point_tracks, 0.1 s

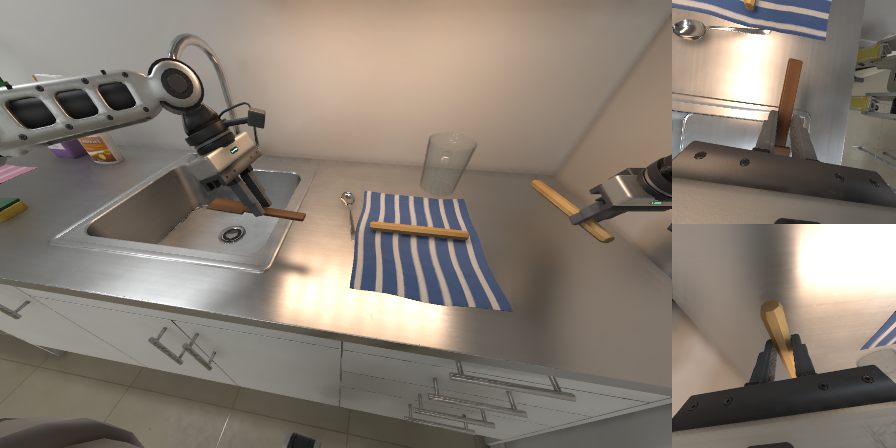R 533 -11 478, 1 43 90, -100 0 1, 22. L -144 -35 429, 39 75 53, -23 64 -73, 19. Base. Camera 1277, 0 -76 -66
0: (656.8, 184.9, 0.370)
1: (594.5, 217.7, 0.478)
2: (574.5, 217.6, 0.478)
10: (217.8, 146.0, 0.365)
11: (254.9, 210.6, 0.414)
12: (264.6, 198.9, 0.443)
base: (0.000, 0.000, 0.000)

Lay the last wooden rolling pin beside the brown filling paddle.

0: (646.0, 191.0, 0.352)
1: (576.1, 222.9, 0.462)
2: (562.5, 224.5, 0.458)
10: (217.7, 146.0, 0.365)
11: (257.2, 207.6, 0.421)
12: (262.2, 201.6, 0.436)
